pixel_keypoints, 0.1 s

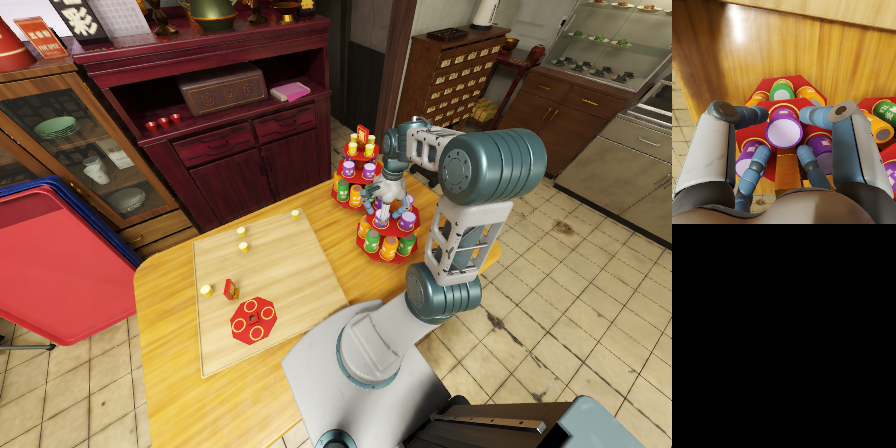R 160 -40 775, 0 63 78, 23 -76 61, 61, tips 0 -40 157, 40 0 157, 0 40 158, -40 0 158. Base. Camera 1545, 0 -63 -78

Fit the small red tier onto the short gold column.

R554426457547481466549458460t500505500i496500500m500494500r505500500 B500500500
